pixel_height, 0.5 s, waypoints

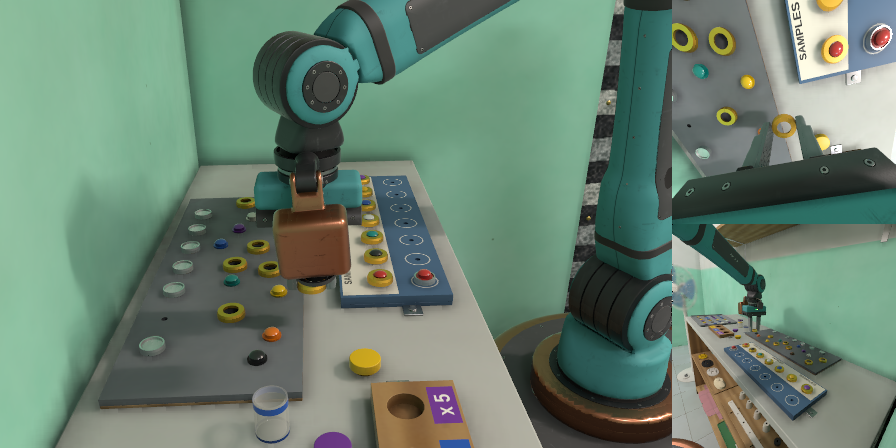R -33 343 603, 0 100 0, 100 0 3, 32. Camera 414, -1 42 91, 100 2 0

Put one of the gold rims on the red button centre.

R405250069500500500468
